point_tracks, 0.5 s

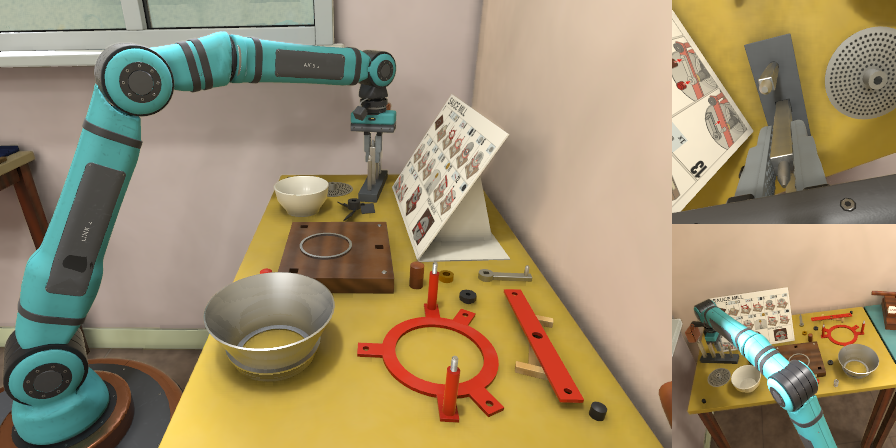R 98 -177 1194, 2 90 43, -97 -9 23, 15. Base. Camera 455, -2 -90 -43
0: (372.7, 110.7, 1.142)
1: (378.4, 156.7, 1.190)
2: (365.5, 156.0, 1.198)
base: (0.000, 0.000, 0.000)

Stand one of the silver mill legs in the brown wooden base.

0: (370.1, 93.0, 1.117)
1: (373.5, 140.6, 1.166)
2: (365.7, 140.3, 1.171)
